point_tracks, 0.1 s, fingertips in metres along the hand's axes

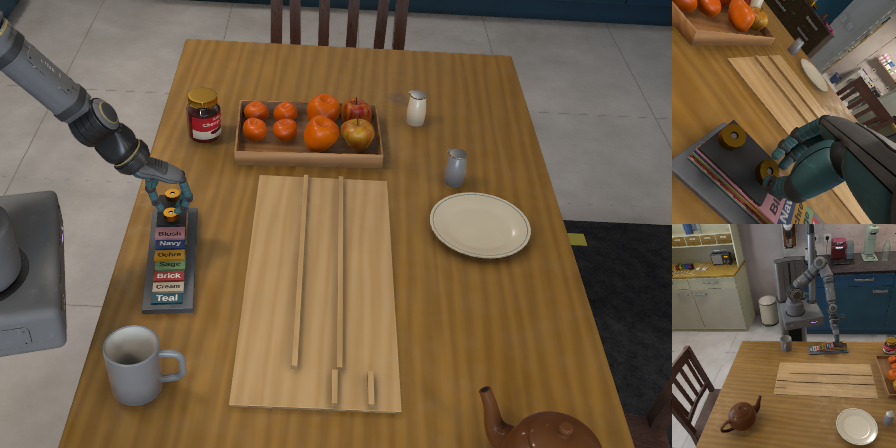R -299 -32 1484, -5 76 64, 99 -3 12, 18, tips 13 24 104, 20 55 105, 5 53 106. Base. Camera 1027, 5 -76 -64
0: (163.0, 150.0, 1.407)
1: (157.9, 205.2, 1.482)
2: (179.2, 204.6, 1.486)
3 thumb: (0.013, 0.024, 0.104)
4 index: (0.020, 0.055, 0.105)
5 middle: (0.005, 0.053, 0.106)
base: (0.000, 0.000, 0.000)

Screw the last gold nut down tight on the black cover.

0: (163.0, 150.0, 1.406)
1: (159.7, 205.2, 1.481)
2: (177.3, 204.7, 1.485)
3 thumb: (0.013, 0.028, 0.104)
4 index: (0.020, 0.050, 0.105)
5 middle: (0.005, 0.049, 0.105)
